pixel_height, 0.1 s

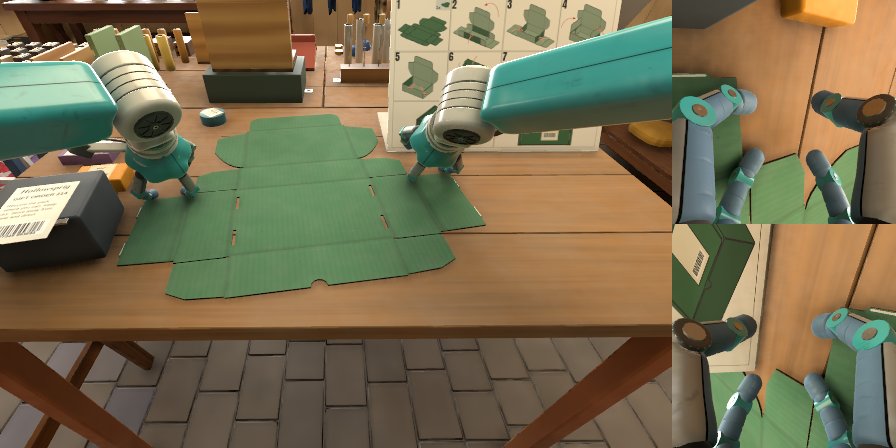R 162 303 520, 5 70 71, -58 60 -56, 53, tips 0 -34 123, 35 0 123, 0 32 122, -34 0 123. L -277 307 455, -31 81 50, -78 -51 35, 53, tips 0 35 123, 34 0 123, 0 -31 123, -34 0 123. Base. Head 0 42. Camera 333, 0 67 74, 100 0 0

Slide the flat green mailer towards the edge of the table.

R427162029498500500505t500500500i500500500m500505501r501500500 L165187024500500500506t500500500i500500500m500494501r500500500 B500500500
